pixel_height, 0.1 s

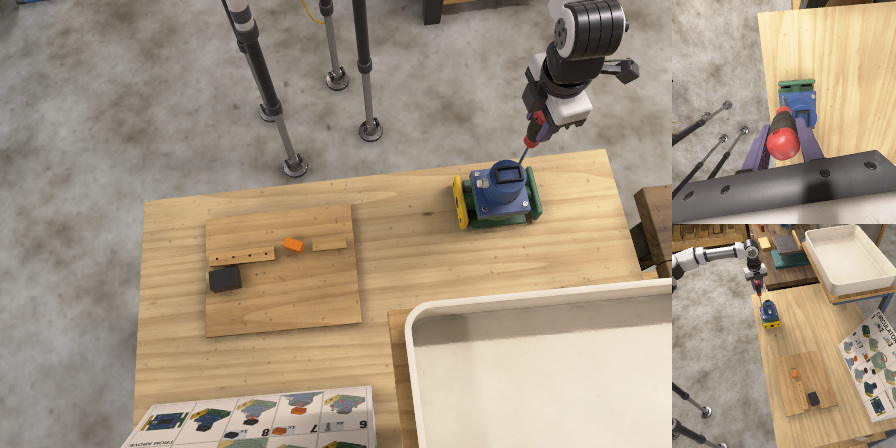R 265 760 433, 1 100 -1, 24 -1 -97, 33. Base. Camera 995, -9 94 33, 100 9 0

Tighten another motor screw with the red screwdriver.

R539123236500440500490
